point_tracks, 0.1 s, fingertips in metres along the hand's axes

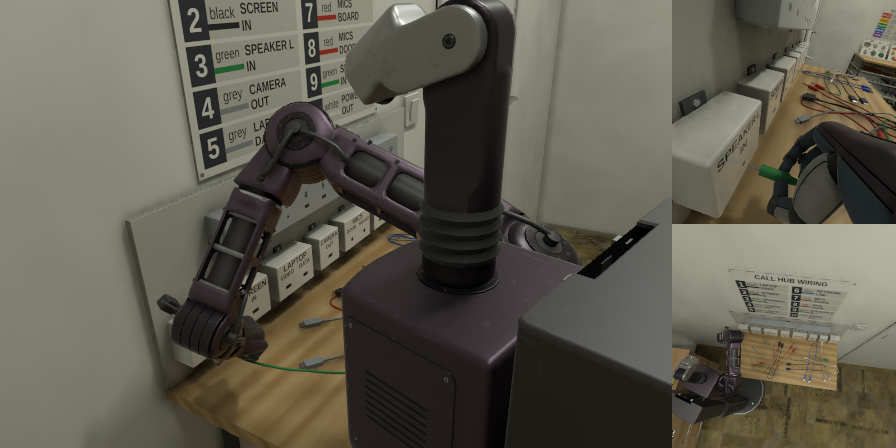R -170 209 807, -34 70 63, 62 -34 70, 1, tips 14 29 90, 16 47 92, 5 38 52, -9 36 47, -19 35 43. Base. Camera 1422, -5 -92 -40
0: (245.8, 309.6, 0.731)
1: (223.6, 357.2, 0.799)
2: (233.8, 350.3, 0.814)
3 thumb: (0.014, 0.029, 0.090)
4 index: (0.016, 0.047, 0.092)
5 middle: (0.005, 0.038, 0.052)
6 ring: (-0.009, 0.036, 0.047)
7 little: (-0.019, 0.035, 0.043)
base: (0.000, 0.000, 0.000)

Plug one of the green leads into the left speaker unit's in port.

0: (240.6, 307.5, 0.736)
1: (220.0, 355.4, 0.804)
2: (229.9, 349.0, 0.819)
3 thumb: (0.016, 0.040, 0.084)
4 index: (0.018, 0.036, 0.086)
6 ring: (-0.009, 0.037, 0.047)
7 little: (-0.018, 0.035, 0.043)
